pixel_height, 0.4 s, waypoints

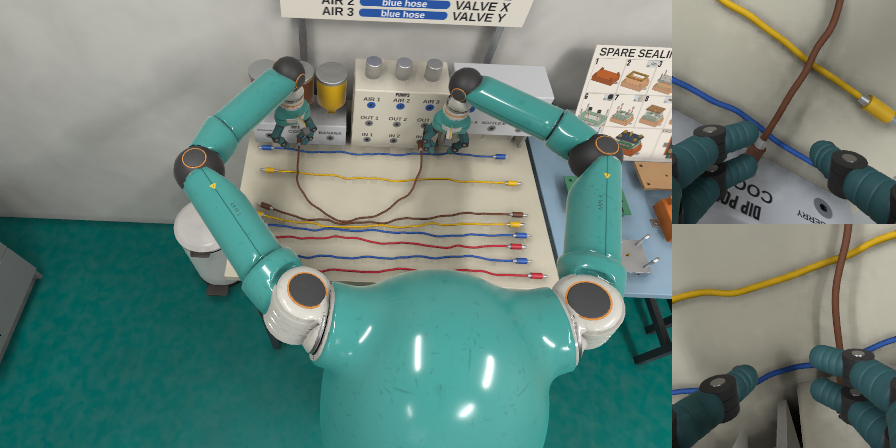R 299 875 756, 2 100 10, -98 0 22, 32, tips 0 -25 145, 12 24 146, -12 24 146. L -92 873 772, -1 100 7, -89 2 -45, 32, tips 0 25 145, 12 -24 146, -12 -24 146. Base. Camera 951, 2 86 51, 100 -2 0

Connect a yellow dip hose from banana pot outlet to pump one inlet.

R464155074498551502499t500500500i500501500m500500500 L287145075499461498499t500500500i500500500m500500500 B500500500
